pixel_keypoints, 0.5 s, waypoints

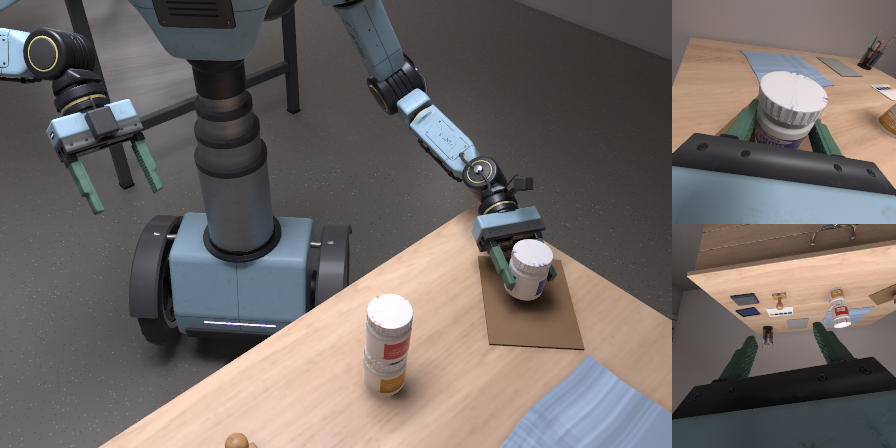R -291 -42 876, 42 91 5, 73 -37 57, 78. L 324 88 1054, 23 81 -53, -97 16 -18, 63. Camera 838, -1 -74 -67

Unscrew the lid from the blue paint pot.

R253336500 L662505515669597516709585515
